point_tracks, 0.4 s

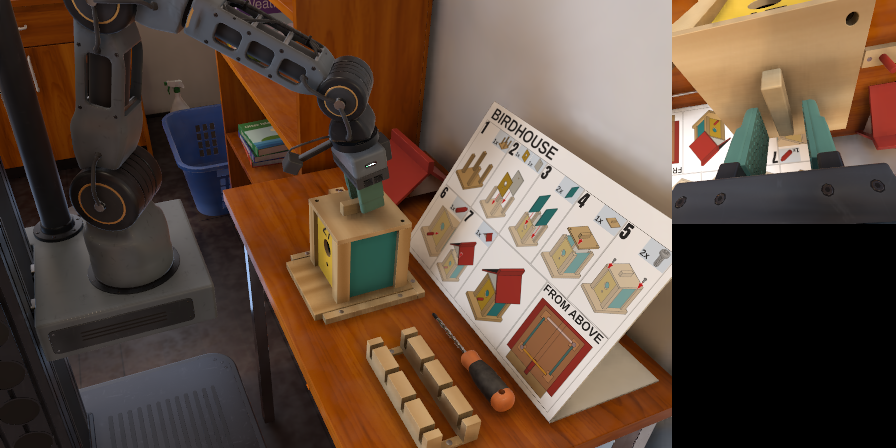R 47 -46 949, 18 76 63, -38 -54 75, 34. Base. Camera 678, 0 -82 -58
0: (352.6, 129.6, 0.874)
1: (372.1, 203.0, 0.929)
2: (357.9, 186.0, 0.969)
base: (0.000, 0.000, 0.000)

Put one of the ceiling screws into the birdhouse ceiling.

0: (349.4, 104.0, 0.895)
1: (366.3, 175.2, 0.956)
2: (354.4, 163.2, 0.987)
